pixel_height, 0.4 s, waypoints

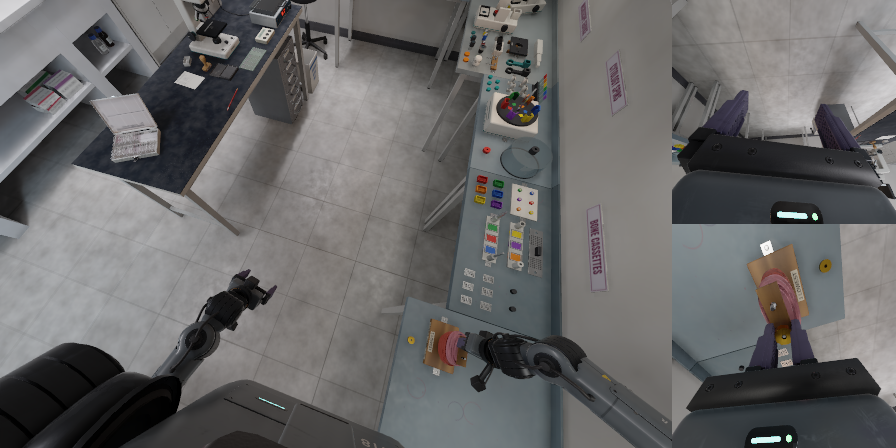R 397 801 -87, 0 100 0, -89 0 46, 22. L -254 800 103, 9 90 43, -86 -15 48, 94. Base. Camera 983, 0 93 36, 100 0 0

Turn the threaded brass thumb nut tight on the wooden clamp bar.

R465344182500557500515 L259281183
